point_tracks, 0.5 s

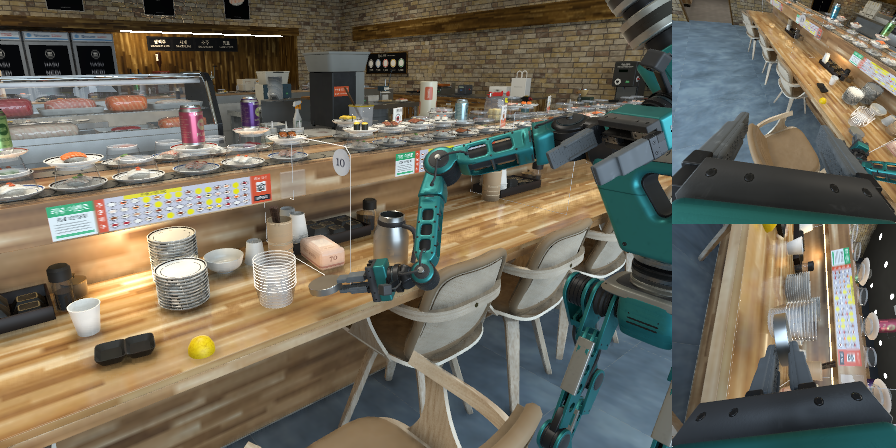R 20 152 1181, -92 14 36, -26 -92 -29, 17. L 343 -85 656, -87 49 4, -14 -32 94, 94. Camera 1325, -1 -95 -32
0: (388.3, 278.1, 1.138)
1: (344.8, 289.3, 1.187)
2: (341.1, 276.3, 1.176)
10: (653.0, 120.6, 0.652)
11: (553.7, 156.0, 0.709)
12: (604.9, 171.7, 0.602)

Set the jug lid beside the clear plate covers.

0: (387.5, 286.4, 1.174)
1: (345.6, 293.4, 1.227)
2: (343.8, 286.5, 1.223)
10: (653.1, 120.6, 0.651)
11: (553.8, 155.9, 0.709)
12: (605.0, 171.7, 0.602)
